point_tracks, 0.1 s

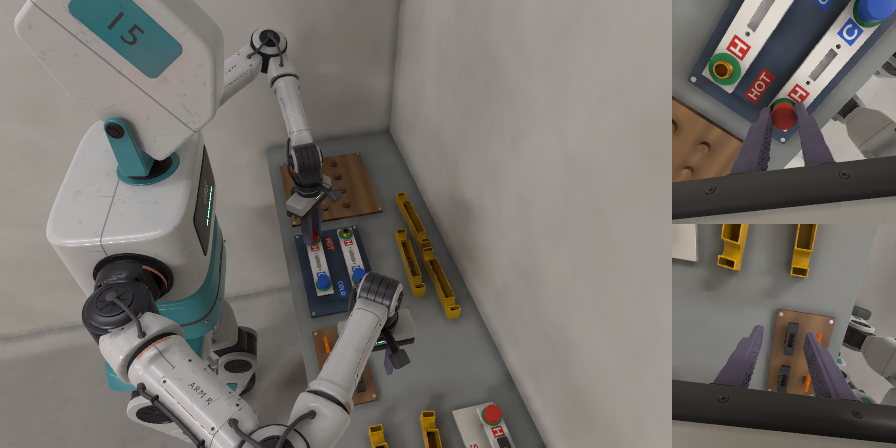R 72 288 940, 1 68 73, -98 17 -14, 53. L -61 30 1259, 2 68 73, -53 63 -57, 30. Base. Camera 991, -2 -68 -73
0: (374.4, 338.0, 0.853)
1: (389.4, 365.1, 0.945)
2: (353.6, 372.9, 0.935)
10: (309.1, 202.0, 1.171)
11: (306.5, 240.5, 1.245)
12: (316.9, 228.4, 1.273)
base: (0.000, 0.000, 0.000)

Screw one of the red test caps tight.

0: (374.5, 338.1, 0.852)
1: (389.4, 365.2, 0.945)
2: (353.6, 373.0, 0.935)
10: (309.1, 202.0, 1.171)
11: (302.3, 239.7, 1.247)
12: (321.2, 229.7, 1.270)
